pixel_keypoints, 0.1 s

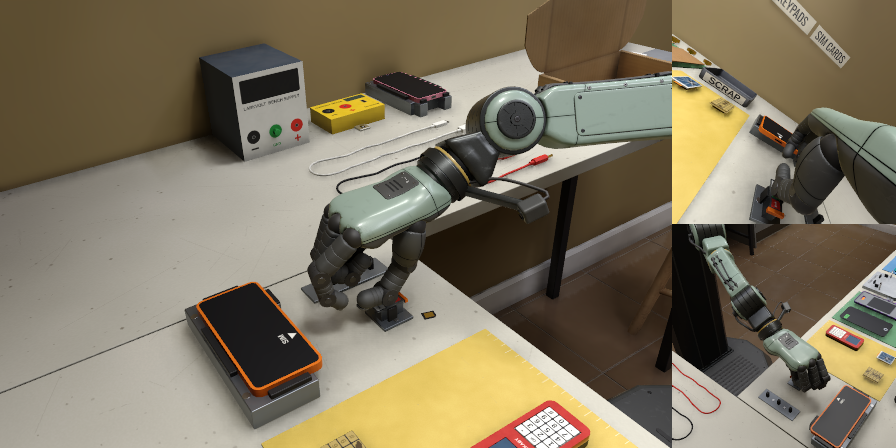R 13 91 676, -31 88 35, -86 -10 -50, 3, tips 22 40 129, 24 72 131, 8 53 90, -14 49 80. Camera 461, -6 -85 -52

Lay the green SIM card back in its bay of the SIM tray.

R548478499521626500500624497t500499500i500500500m500500500r500500499
